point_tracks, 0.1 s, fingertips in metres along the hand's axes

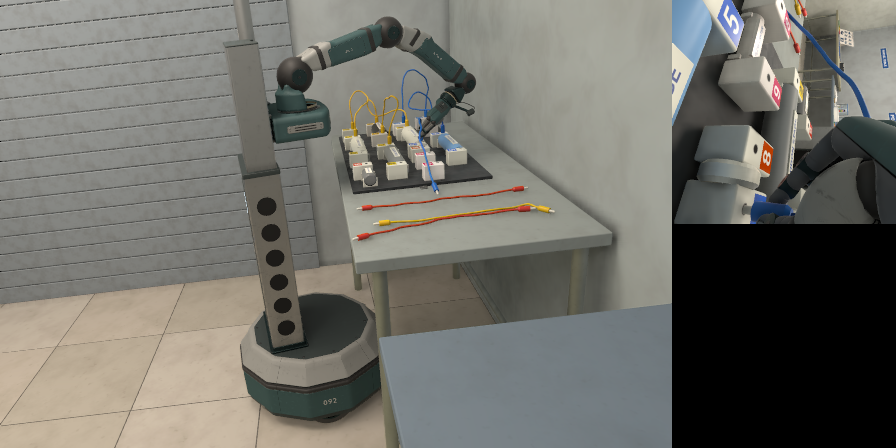R 312 -323 1905, -48 65 59, -53 32 -79, 1, tips 16 35 123, 16 58 125, 7 44 63. Base. Camera 1371, -10 -92 -39
0: (440.9, 108.4, 1.835)
1: (422.2, 133.5, 1.913)
2: (419.8, 134.6, 1.897)
3 thumb: (0.016, 0.035, 0.123)
4 index: (0.016, 0.058, 0.125)
5 middle: (0.007, 0.044, 0.063)
base: (0.000, 0.000, 0.000)

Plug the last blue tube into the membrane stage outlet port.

0: (441.3, 110.2, 1.841)
1: (422.3, 135.4, 1.917)
2: (420.0, 136.3, 1.901)
3 thumb: (0.020, 0.063, 0.111)
4 index: (0.022, 0.028, 0.110)
